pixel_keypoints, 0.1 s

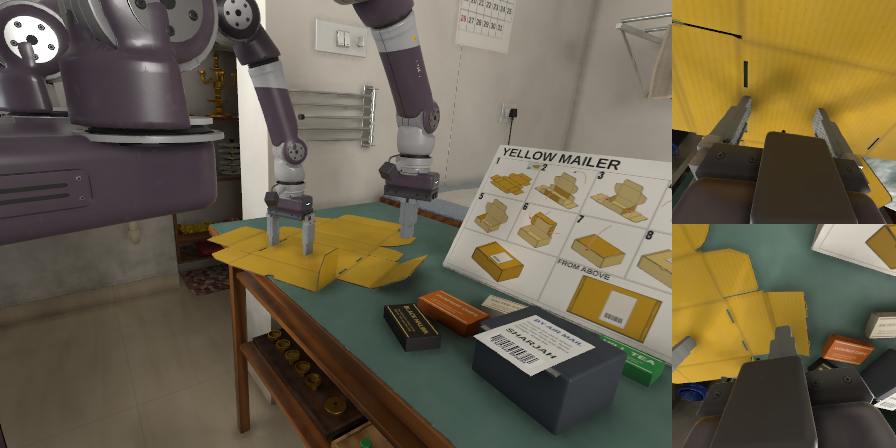R 145 15 752, -4 95 30, 86 18 -48, 0. L -109 49 883, -3 95 30, 86 18 -47, 90. Base. Camera 328, 4 -95 -30

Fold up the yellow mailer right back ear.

R580431573569511571580514568 L453462504473542501434527505 B500500500
